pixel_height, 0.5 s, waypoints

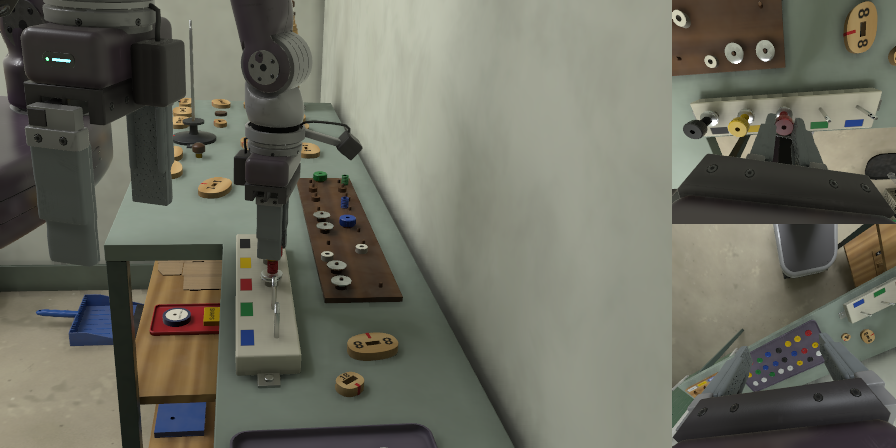R -137 178 422, 0 100 0, 20 0 98, 94. L -61 359 775, -1 100 1, -12 1 -99, 25. Base. Camera 442, 2 39 92, 100 -5 0

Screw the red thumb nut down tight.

R117212264500500500500 L272243083500442500515 B500500500
